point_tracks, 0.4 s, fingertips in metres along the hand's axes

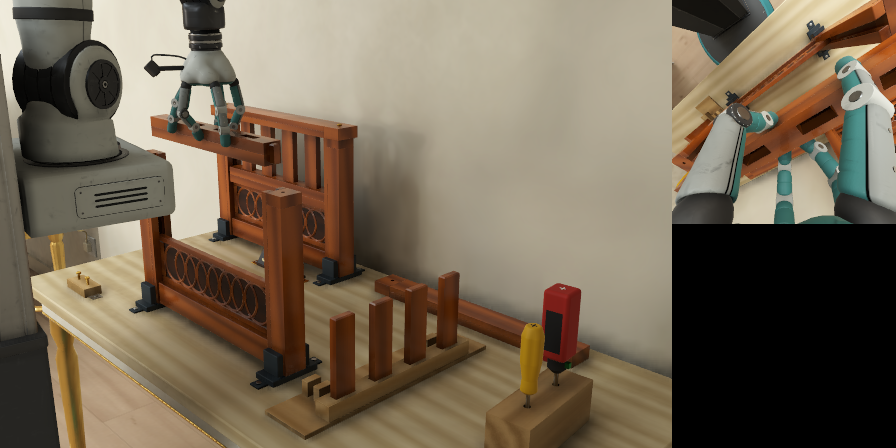R -231 -171 1419, 1 95 31, 74 -21 64, 33, tips 0 -25 146, 89 -29 145, 13 20 145, -14 20 145, -89 -29 145. Base. Camera 650, -1 -95 -30
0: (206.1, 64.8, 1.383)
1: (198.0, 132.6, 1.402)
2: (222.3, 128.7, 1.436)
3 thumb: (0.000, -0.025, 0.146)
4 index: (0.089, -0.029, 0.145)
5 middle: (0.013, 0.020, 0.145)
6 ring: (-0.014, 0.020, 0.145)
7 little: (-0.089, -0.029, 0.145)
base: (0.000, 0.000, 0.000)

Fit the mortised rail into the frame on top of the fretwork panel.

0: (203.0, 76.3, 1.352)
1: (198.1, 145.0, 1.375)
2: (216.1, 142.0, 1.400)
3 thumb: (0.000, 0.006, 0.125)
4 index: (0.090, -0.029, 0.145)
5 middle: (0.013, -0.005, 0.133)
6 ring: (-0.013, -0.008, 0.131)
7 little: (-0.090, -0.029, 0.145)
